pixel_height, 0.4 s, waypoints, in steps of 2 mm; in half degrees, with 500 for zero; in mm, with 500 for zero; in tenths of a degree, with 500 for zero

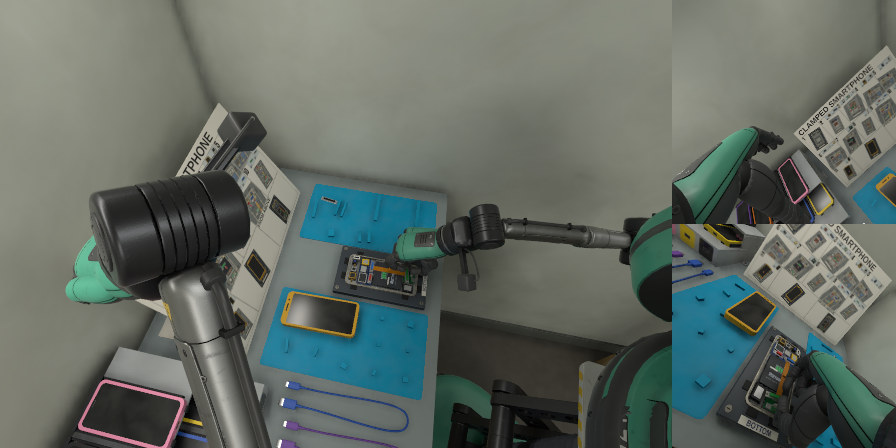R 148 733 358, -1 100 -1, -97 0 26, 1, tips 17 35 106, 18 59 108, 6 44 74, -10 40 66, -21 38 59. L -181 363 162, 0 100 0, 94 0 -35, 96, tips 15 12 123, 21 -106 124, 4 -106 125, -13 -107 122, -28 -104 102. Base. Camera 1617, -1 84 55, 100 1 0

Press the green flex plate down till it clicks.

R405276436500494500503t500498501i499502500m500500500r500500500l500501501 B500500500
